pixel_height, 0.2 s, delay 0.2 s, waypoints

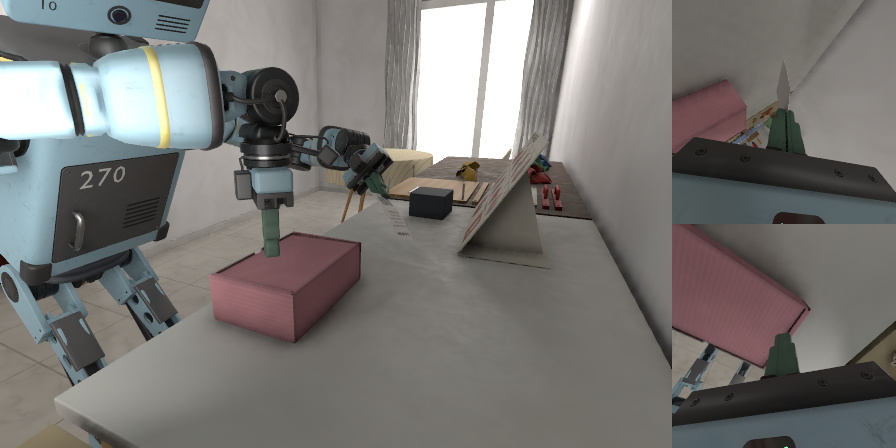R -95 195 516, -1 100 0, 32 0 -95, 0. L 98 179 786, 27 44 -86, 65 -74 -17, 0. Base. Camera 331, 0 30 96, 100 0 0

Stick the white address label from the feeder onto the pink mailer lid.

R271247136501500500500 L359200154508493489501 B499499500
